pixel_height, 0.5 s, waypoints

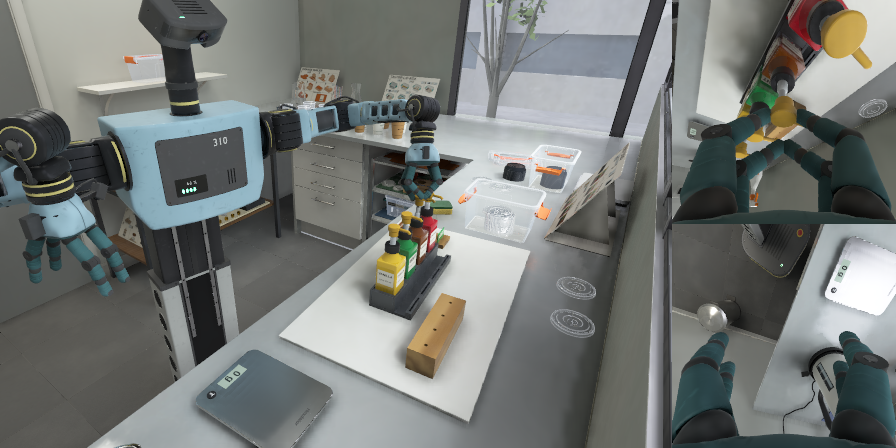R -404 364 544, 0 100 0, 97 0 -25, 112, tips 19 -66 131, 19 66 131, -19 66 131, -19 -66 131. L 223 413 984, 1 92 -38, 100 1 3, 20, tips 18 17 130, 19 -19 131, -19 -5 126, -19 5 126. Base. Camera 667, 0 45 89, 100 0 0

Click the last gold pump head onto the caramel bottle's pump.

Ri500500500m500500500r500500500 L419199243501500499485t500472486i500544470m500528480r500472479 B500500500
